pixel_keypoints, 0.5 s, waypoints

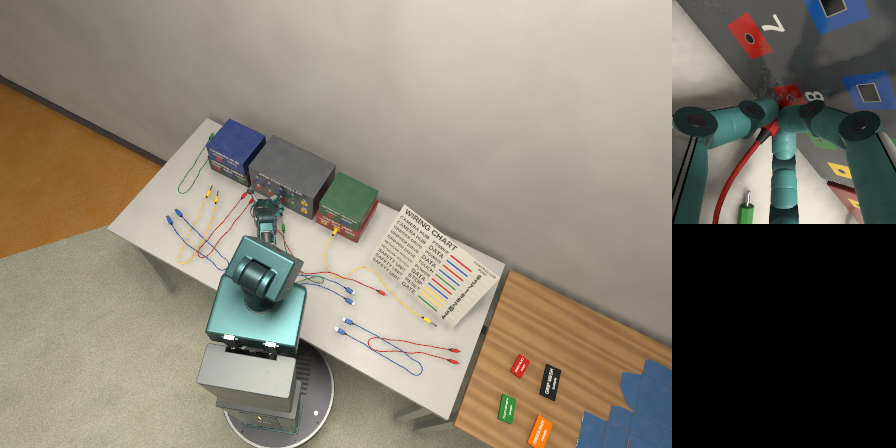R -241 -88 1828, 36 -31 88, 93 1 -38, 5, tips 0 -14 152, 4 2 147, -12 7 152. Base. Camera 2449, 8 -46 -88

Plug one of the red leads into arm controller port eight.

R427479501438467502445467500t500496499i503502500m497502500 B500500500
